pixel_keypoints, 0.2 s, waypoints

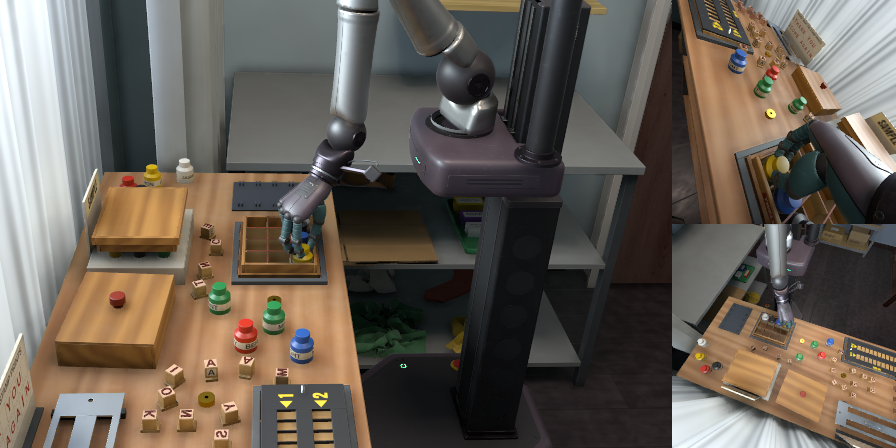R -63 46 1598, -6 86 50, -71 31 -63, 18, tips 15 29 124, 24 60 125, 6 63 125, -10 43 56, -22 42 51. Base. Camera 1693, 5 -87 -50

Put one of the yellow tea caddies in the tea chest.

R470452500471530497463536503t500503499i500498499m500498499r500500500l501499501 B499501500
